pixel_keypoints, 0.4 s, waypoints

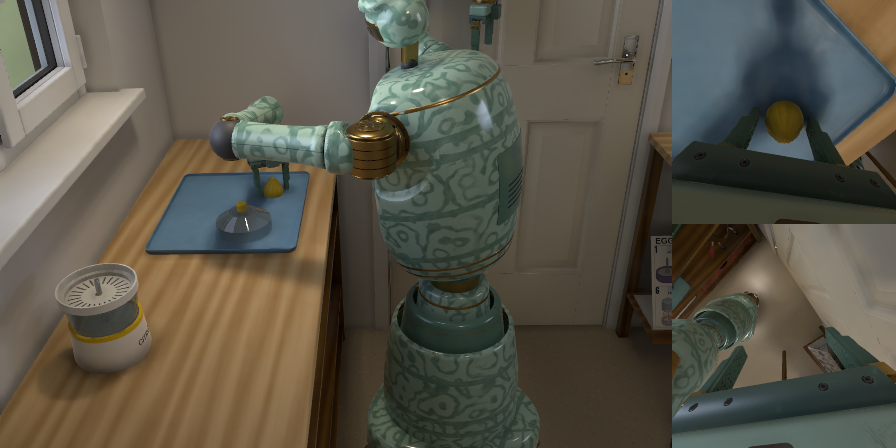R 410 -501 1961, 5 87 49, 47 -45 76, 110. L -170 -99 1873, 5 87 50, 94 -21 27, 65. Base. Camera 1651, -5 -87 -49

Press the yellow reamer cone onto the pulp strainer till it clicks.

R646168500 L432382500447441498425447502 B500500500
